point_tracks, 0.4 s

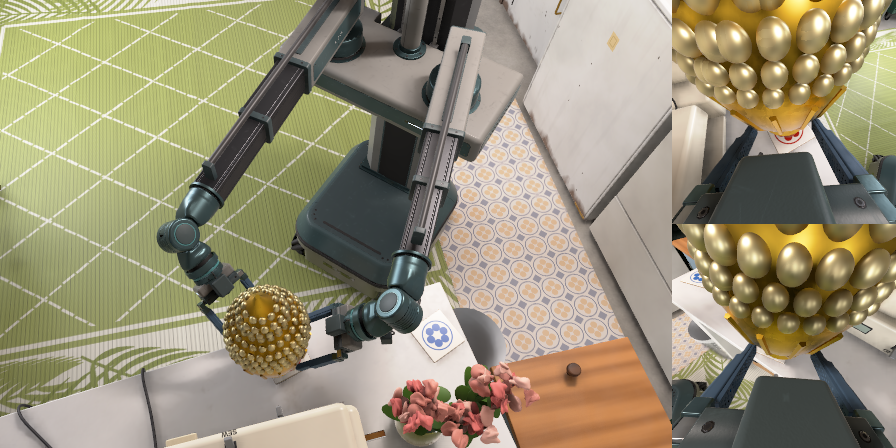R -173 209 1113, 54 78 32, -68 62 -39, 80. L -69 241 1095, -76 37 54, -6 -86 50, 80. Camera 1170, 2 -51 -86
0: (214.8, 281.3, 1.074)
1: (268.1, 308.5, 1.132)
2: (231.9, 342.5, 1.093)
10: (347.0, 327.2, 1.031)
11: (300.2, 319.2, 1.120)
12: (301.6, 367.6, 1.070)

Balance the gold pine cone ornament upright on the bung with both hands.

0: (231.4, 279.3, 1.075)
1: (284.9, 305.4, 1.131)
2: (250.3, 340.3, 1.091)
10: (354.2, 322.0, 1.034)
11: (306.3, 313.5, 1.122)
12: (307.4, 361.6, 1.072)
